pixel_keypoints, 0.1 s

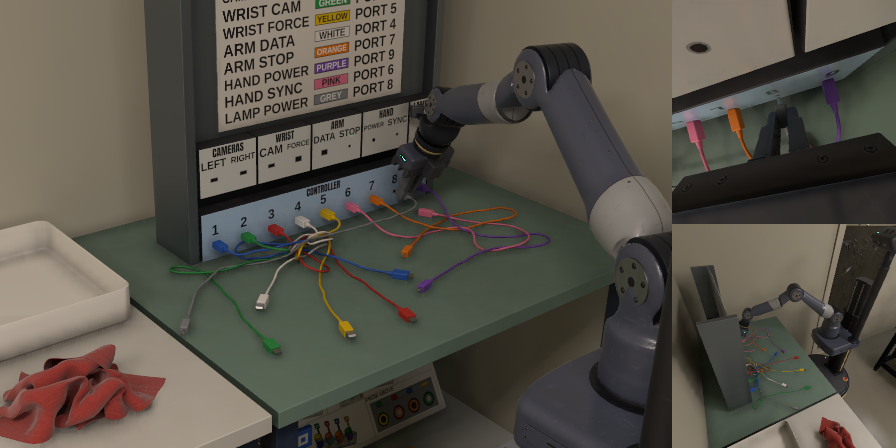R 137 -65 2017, -31 67 68, 79 -22 58, 12. Base. Camera 795, 2 -91 -40

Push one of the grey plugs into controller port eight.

R587383503562449504569446501 B500500500
